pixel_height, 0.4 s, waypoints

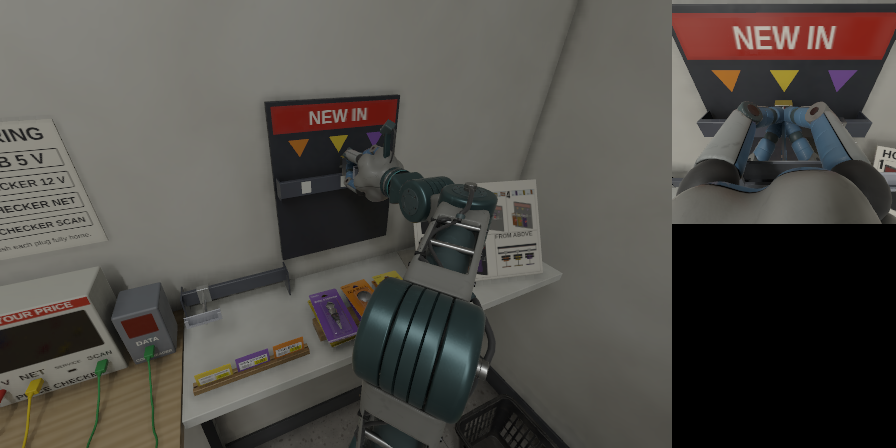R 44 220 666, -40 7 91, 67 71 24, 0, tips 0 -9 157, 9 0 157, 0 9 158, -9 0 157. Base. Camera 608, 0 50 87, 100 0 0

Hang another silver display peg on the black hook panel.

R351171363499501499500t500513492i487502493m500479487r513502493 B500500500
